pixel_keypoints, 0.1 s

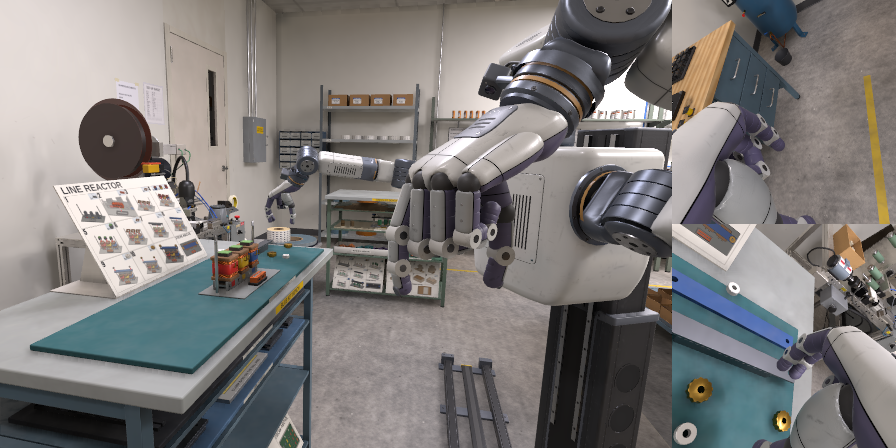R -180 -16 1384, 4 96 28, -88 -10 46, 66, tips 15 6 124, 23 87 126, 7 87 125, -10 40 66, -21 39 59. L 92 42 341, -2 98 17, 97 -3 26, 45, tips 15 -6 124, 15 -88 126, 7 -44 74, -10 -40 66, -21 -39 60. Base. Camera 1223, 2 -98 -18

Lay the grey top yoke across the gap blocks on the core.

R442438500458493498433488501t500500500i500500500m500500500r500501499l500500500 L624349501648571500577577500t500500500i500499500m500500500r500500500l500500500 B473450553
